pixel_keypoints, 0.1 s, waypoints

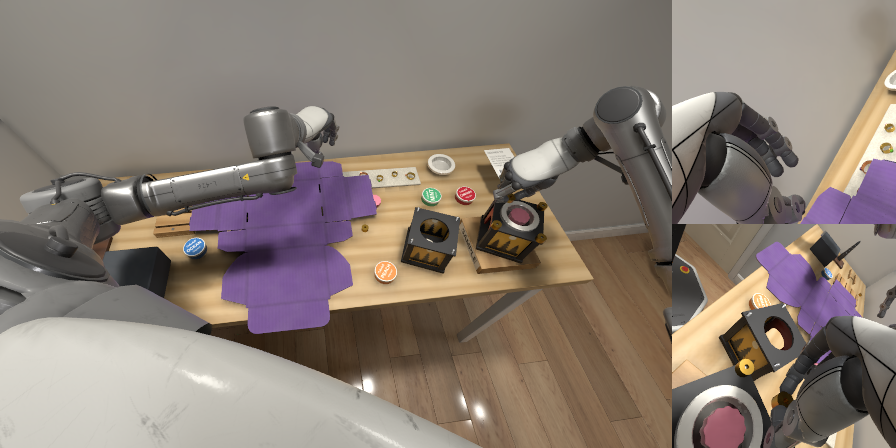R 380 -56 680, 4 41 91, -99 16 -3, 4, tips 17 37 122, 18 66 123, 7 49 67, -11 46 60. L -29 -185 748, 10 28 95, -46 86 -21, 27, tips 15 -29 134, 26 -72 136, 7 -72 135, -11 -44 71. Base. Head 24 56. Camera 1511, 0 -56 -83

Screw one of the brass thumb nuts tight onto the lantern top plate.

R686414511661460509654464507t500508497i502492496m500500500r500500500 L479338500482398499493370501t500500500i500500500m500501500r500500500 B500500500 E499500
